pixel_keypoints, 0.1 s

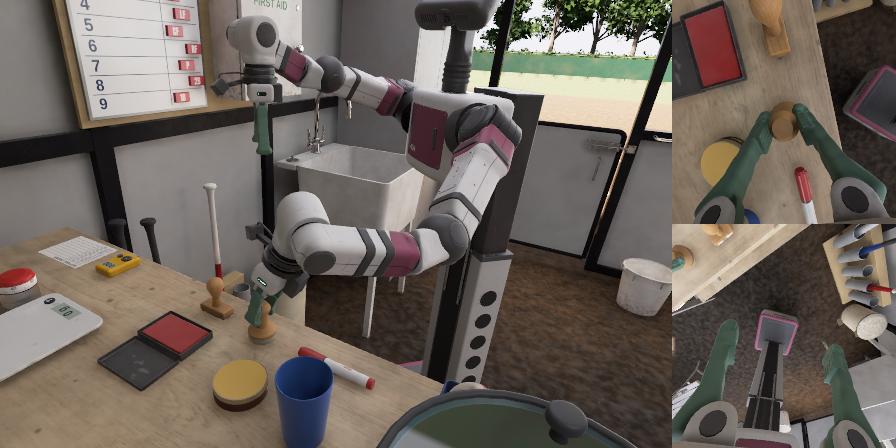R -161 -176 846, -4 91 40, -26 -40 88, 100. L -130 150 679, -39 74 54, 49 -33 81, 22. Camera 476, 4 -91 -41

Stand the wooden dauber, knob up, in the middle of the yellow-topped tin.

R423289500 L446548476427616469417630483
